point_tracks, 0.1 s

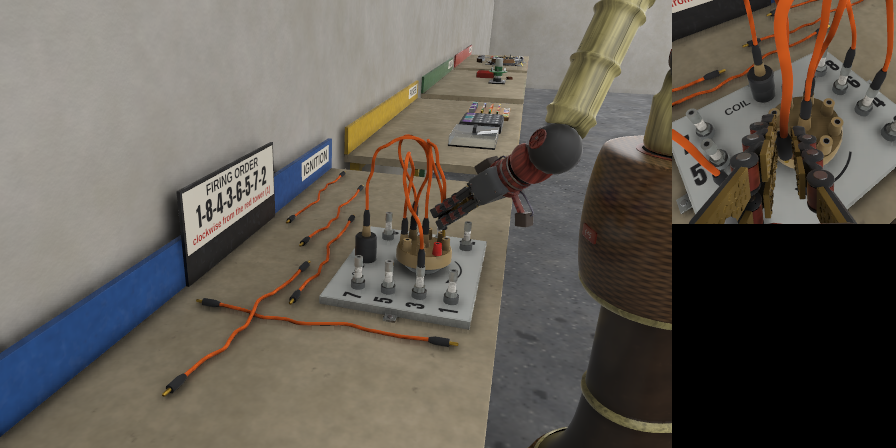R 220 -18 1122, -48 37 79, 78 -23 58, 13. Base. Camera 572, 1 -93 -37
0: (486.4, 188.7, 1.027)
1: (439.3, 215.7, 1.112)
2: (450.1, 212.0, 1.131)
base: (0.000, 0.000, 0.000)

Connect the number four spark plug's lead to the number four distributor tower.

0: (465.9, 196.4, 1.059)
1: (419.7, 216.6, 1.146)
2: (426.1, 214.4, 1.159)
